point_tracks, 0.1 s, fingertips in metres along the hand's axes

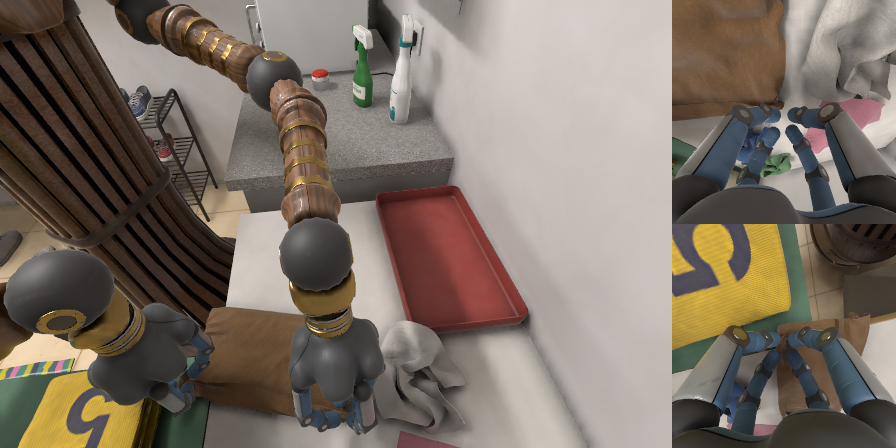R -256 256 517, 5 67 74, 82 -45 35, 19, tips 0 -21 178, 21 1 178, 0 17 177, -21 -1 176. L 16 282 475, 13 88 46, 84 -35 42, 23, tips 0 21 179, 20 0 179, 0 -22 176, -17 0 177. Base. Camera 1419, -5 -68 -74
0: (145.0, 349.7, 0.429)
1: (169.4, 383.6, 0.511)
2: (192.7, 369.1, 0.524)
3 thumb: (0.000, -0.021, 0.178)
4 index: (0.021, 0.001, 0.178)
5 middle: (0.000, 0.017, 0.177)
6 ring: (-0.021, -0.001, 0.176)
10: (335.0, 353.0, 0.420)
11: (356.9, 398.9, 0.484)
12: (333.6, 415.7, 0.466)
13 thumb: (0.000, 0.021, 0.179)
14 index: (0.020, 0.000, 0.179)
15 middle: (0.000, -0.022, 0.176)
16 ring: (-0.017, 0.000, 0.177)
base: (0.000, 0.000, 0.000)

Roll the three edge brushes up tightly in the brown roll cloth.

0: (143.6, 353.6, 0.425)
1: (160.2, 392.2, 0.503)
2: (199.5, 367.7, 0.525)
3 thumb: (0.000, -0.033, 0.179)
4 index: (0.034, -0.001, 0.179)
5 middle: (0.000, 0.032, 0.179)
6 ring: (-0.031, 0.000, 0.179)
10: (333.9, 356.6, 0.418)
11: (361.8, 399.6, 0.484)
12: (327.4, 424.6, 0.458)
13 thumb: (0.000, 0.031, 0.179)
14 index: (0.032, 0.000, 0.179)
15 middle: (0.000, -0.031, 0.179)
16 ring: (-0.031, 0.000, 0.179)
